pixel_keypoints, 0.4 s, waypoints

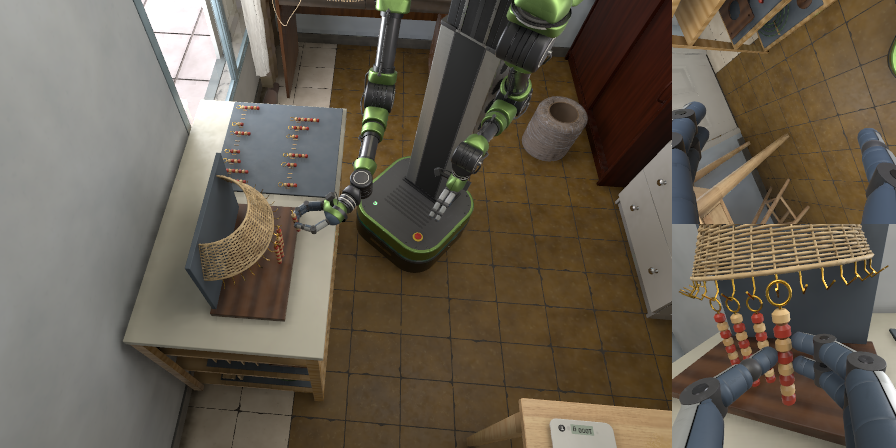R -117 -9 1393, -96 26 -4, -25 -82 51, 11, tips 0 -14 145, 12 14 147, -12 14 146. L 366 -50 1558, -32 79 52, 51 -32 80, 126, tips 0 75 145, 12 -74 147, -12 -74 146. Base. Camera 1340, 0 -51 -86

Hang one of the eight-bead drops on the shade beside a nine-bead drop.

R499480496462499499460491495t500502499i500499499m500499499 L620433500 B500500500
